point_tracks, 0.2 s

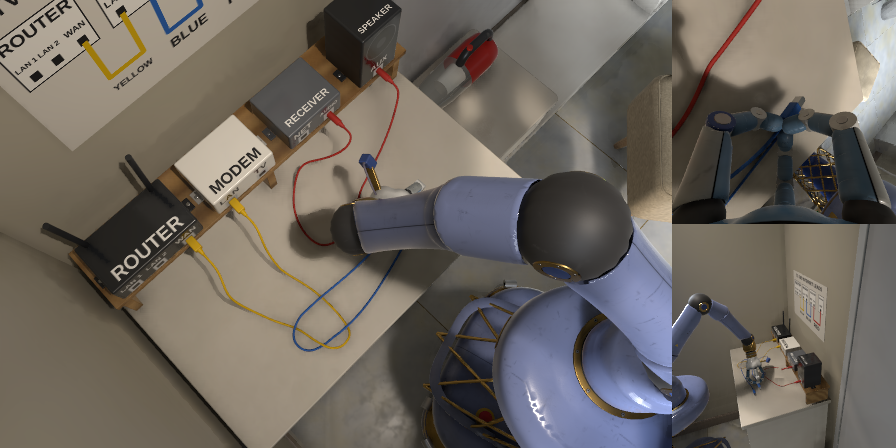R 124 -31 1006, 38 -14 91, 92 20 -35, 2, tips 0 -10 132, 6 3 129, -8 6 132. Camera 996, -1 -28 -96
0: (385.1, 214.5, 0.896)
1: (399.5, 204.4, 1.010)
2: (411.6, 206.8, 1.002)
3: (0.000, -0.010, 0.132)
4: (0.006, 0.003, 0.129)
5: (-0.008, 0.006, 0.132)

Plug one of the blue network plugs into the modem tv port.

0: (385.5, 212.5, 0.886)
1: (400.7, 202.7, 0.999)
2: (411.7, 204.8, 0.992)
3: (0.000, -0.006, 0.129)
4: (0.002, 0.001, 0.128)
5: (-0.002, 0.001, 0.127)
